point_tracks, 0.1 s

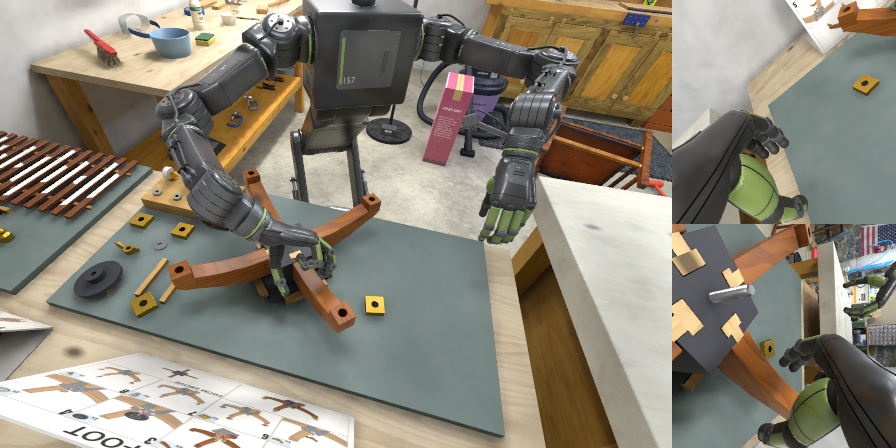R -58 104 591, 23 94 26, 85 -33 41, 71, tips 15 5 124, 23 90 125, 6 92 125, -10 40 67, -21 39 59. L 306 -1 646, -6 70 71, 26 -68 69, 59, tips 15 -10 124, 21 -83 125, 4 -84 125, -12 -84 122, -27 -83 111. Base. Camera 1385, 7 -69 -72
0: (286.9, 218.5, 0.559)
1: (281.9, 288.5, 0.572)
2: (325.1, 269.2, 0.610)
3: (0.015, 0.005, 0.124)
4: (0.023, 0.090, 0.125)
5: (0.006, 0.092, 0.125)
6: (-0.010, 0.040, 0.067)
7: (-0.021, 0.039, 0.059)
10: (510.9, 175.9, 0.561)
11: (482.7, 210.2, 0.673)
12: (485.3, 236.4, 0.619)
13: (0.015, -0.010, 0.124)
14: (0.021, -0.083, 0.125)
15: (0.004, -0.084, 0.125)
16: (-0.012, -0.084, 0.122)
17: (-0.027, -0.083, 0.111)
base: (0.000, 0.000, 0.000)

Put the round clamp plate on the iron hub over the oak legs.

0: (268.6, 205.2, 0.540)
1: (265.2, 274.5, 0.563)
2: (304.3, 262.0, 0.584)
3: (0.015, 0.012, 0.124)
4: (0.023, 0.078, 0.125)
5: (0.006, 0.080, 0.125)
6: (-0.010, 0.040, 0.066)
7: (-0.021, 0.039, 0.060)
10: (510.8, 175.8, 0.561)
11: (482.6, 210.1, 0.673)
12: (485.3, 236.3, 0.619)
13: (0.015, -0.009, 0.124)
14: (0.021, -0.084, 0.125)
17: (-0.028, -0.087, 0.109)
